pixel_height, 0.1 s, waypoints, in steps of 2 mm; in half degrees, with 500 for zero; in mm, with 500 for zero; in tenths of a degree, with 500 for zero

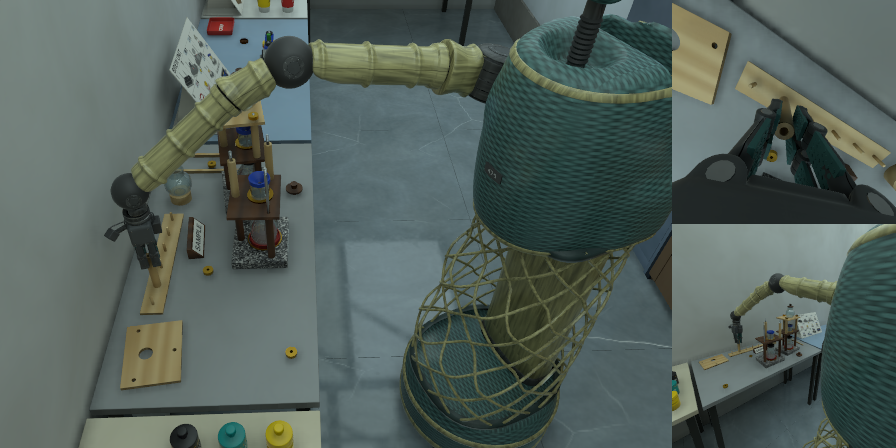R -468 1115 1026, 0 100 -1, -31 0 95, 17. Base. Camera 1972, 2 69 72, 100 -2 0

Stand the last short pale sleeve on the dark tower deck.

R148257430500501499491
